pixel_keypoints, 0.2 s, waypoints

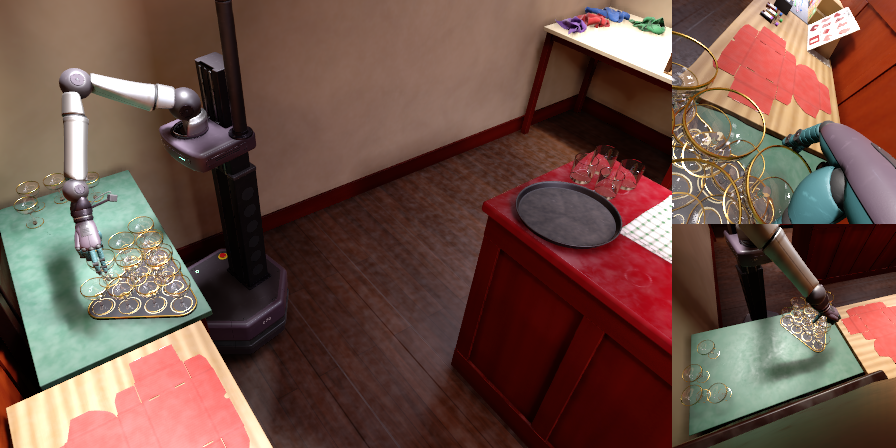R -773 115 1776, 2 75 66, 35 61 -71, 96, tips 15 -12 123, 23 104 125, 6 106 125, -10 41 64, -22 40 58. Base. Camera 1483, 0 -75 -66

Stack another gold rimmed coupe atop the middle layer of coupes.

R252501492264525493263560492t500500500i500502500m500500500r500500502l501500501 B500500500
